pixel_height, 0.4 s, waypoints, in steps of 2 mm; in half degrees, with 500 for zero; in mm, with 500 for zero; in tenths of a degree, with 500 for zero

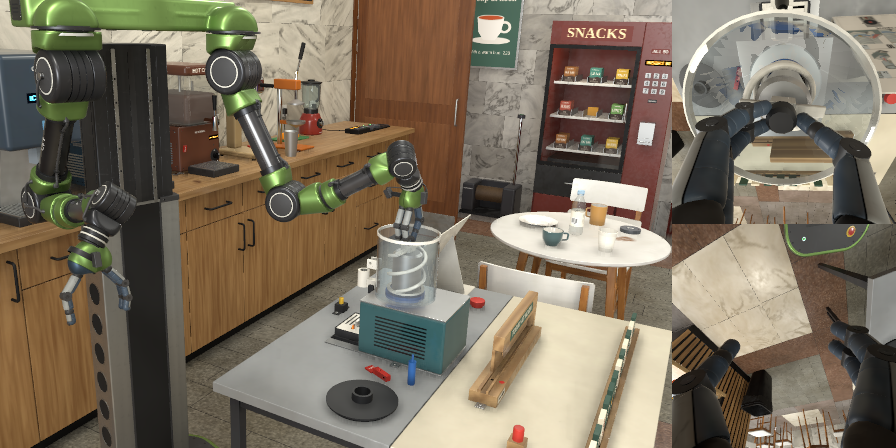R -498 592 1276, 13 98 -13, 73 -1 68, 100, tips 0 -59 145, 12 58 147, -12 58 146. L 215 534 1669, -2 100 -2, 60 3 80, 26, tips 0 21 145, 12 -22 147, -12 -22 147. Base. Camera 1623, 1 29 96, 100 -3 0

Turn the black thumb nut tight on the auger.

R097309516500500500501t500500500i500500500m500500500 L409237545499524500482t500483493i500516495m500515495 B500500500
